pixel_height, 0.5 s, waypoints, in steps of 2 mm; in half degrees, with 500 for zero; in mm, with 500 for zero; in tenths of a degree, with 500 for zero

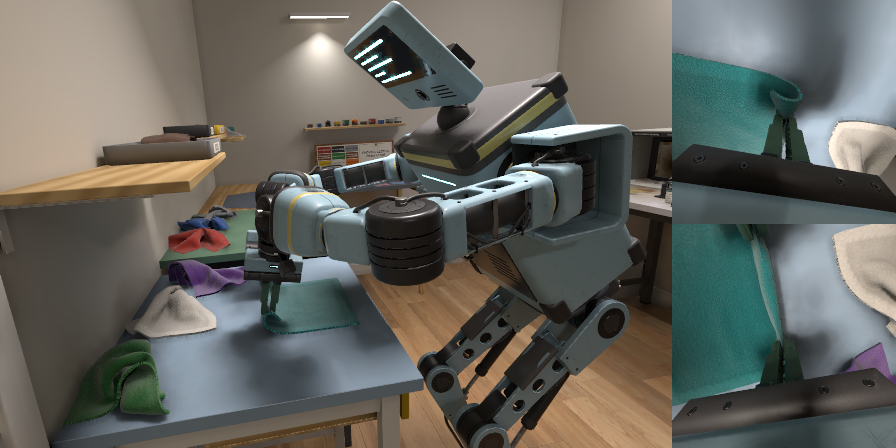R -187 363 877, -14 96 -25, -96 -19 -19, 4. L -159 363 737, -20 98 7, -96 -19 -19, 6. Base. Camera 1162, -1 25 97, 100 5 0

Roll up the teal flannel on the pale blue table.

R270280400494500528496 L273306400495500528499
